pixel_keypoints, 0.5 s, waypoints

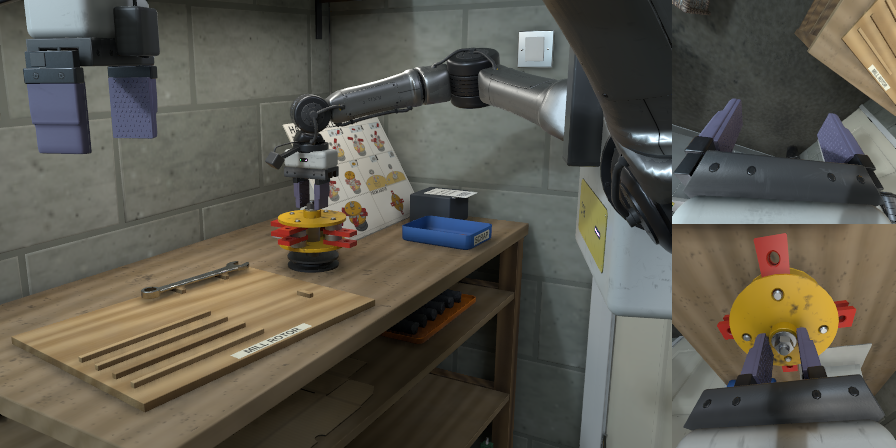R -48 -45 1363, 1 97 23, -87 -10 48, 32. L -187 -75 550, 1 97 23, 21 -23 95, 94. Base. Camera 404, -1 -97 -23

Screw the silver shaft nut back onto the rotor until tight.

R477329486
